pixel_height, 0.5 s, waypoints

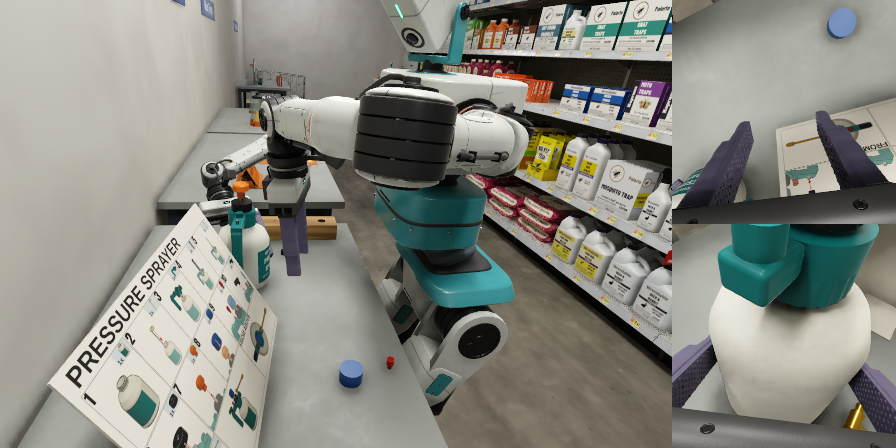R -198 474 820, 45 58 -69, -84 0 -54, 123. L -50 355 626, 10 99 4, -10 5 -99, 67. Base. Camera 536, 3 41 91, 100 -6 0

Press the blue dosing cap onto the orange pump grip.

R243257061500500500495 L346348072496455488500
